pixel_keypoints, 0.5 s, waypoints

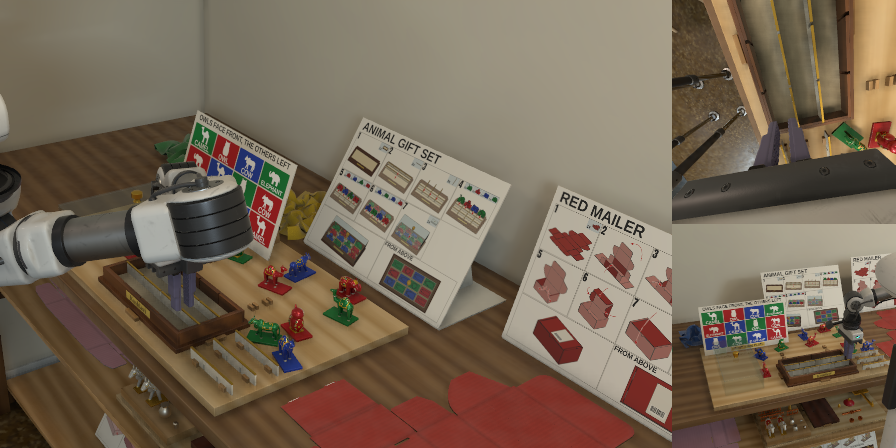R -266 133 1545, -6 89 45, 78 -24 58, 14. Base. Camera 913, 5 -89 -44

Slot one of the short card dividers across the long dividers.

R372580437364680439382670439 B500500500
